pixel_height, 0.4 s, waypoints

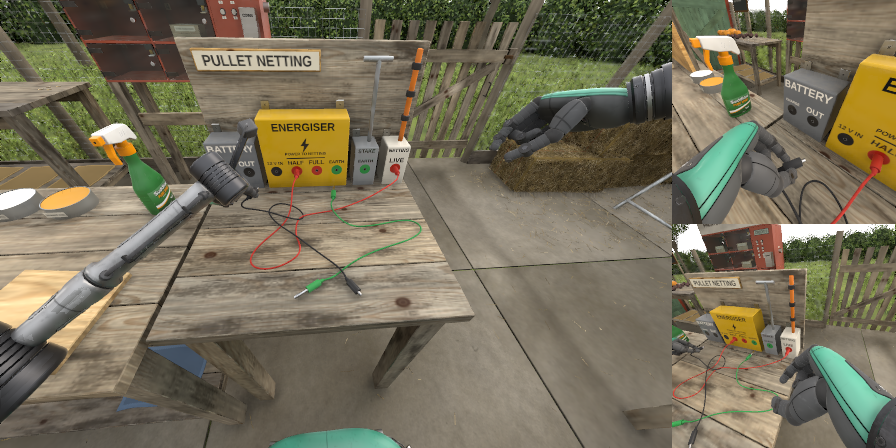R 296 173 367, -64 76 -8, -13 0 99, 11, tips 15 28 124, 15 66 126, 7 43 74, -10 40 66, -21 39 60. L -210 340 450, 26 80 54, 90 0 -43, 3, tips 18 -33 124, 16 -58 125, 7 -45 63, -10 -43 57, -22 -42 51. Base. Head -5 32. Camera 420, 1 70 71, 100 -2 0

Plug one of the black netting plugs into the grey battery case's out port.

R504148247500500500499t500500500i500500499m500500500r500500500l500501500 L242187067501464500497t501492498i501509497m500500500r500500500l501501500 B500501500
